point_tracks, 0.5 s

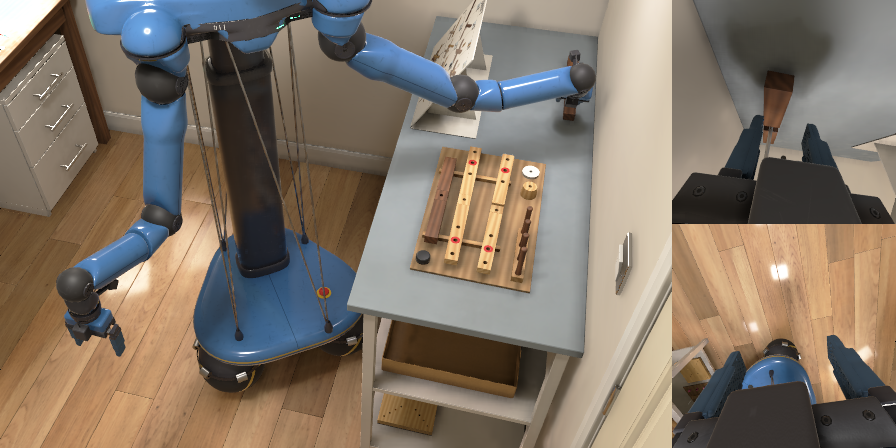R -554 281 1768, 1 68 73, -96 -21 21, 94. L 674 -365 2175, 16 6 98, -97 -17 17, 46. Base. Camera 2229, -1 -68 -73
0: (86.3, 312.4, 1.680)
1: (121.0, 348.5, 1.756)
2: (77.8, 336.8, 1.780)
10: (574.0, 86.8, 2.057)
11: (556.2, 95.3, 2.181)
12: (579.5, 98.5, 2.170)
base: (0.000, 0.000, 0.000)

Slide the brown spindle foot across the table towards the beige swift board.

0: (86.5, 312.7, 1.681)
1: (121.2, 348.7, 1.757)
2: (78.0, 337.1, 1.781)
10: (575.5, 89.9, 2.064)
11: (557.7, 98.1, 2.188)
12: (580.9, 101.3, 2.177)
